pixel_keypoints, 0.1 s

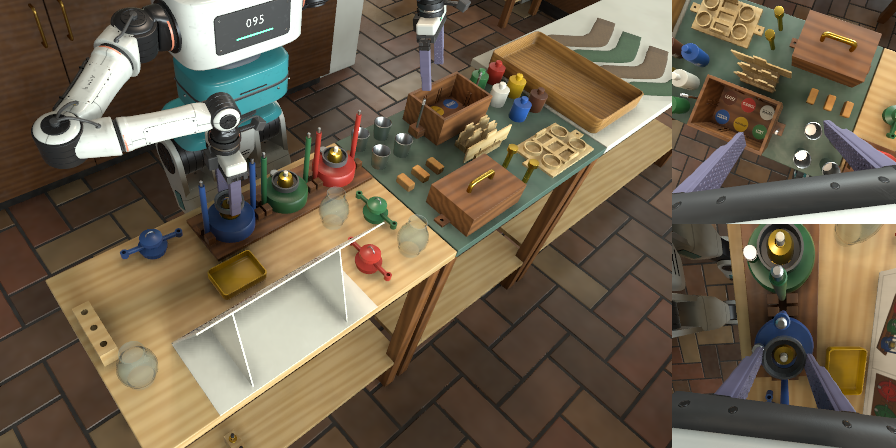R -254 -60 1289, -10 64 76, 49 70 -53, 68. L 264 -413 1478, 15 71 69, -35 69 -63, 128. Base. Camera 1059, 10 -64 -76

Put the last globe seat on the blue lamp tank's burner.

R390414510387451508400485511 L594210500 B500500500
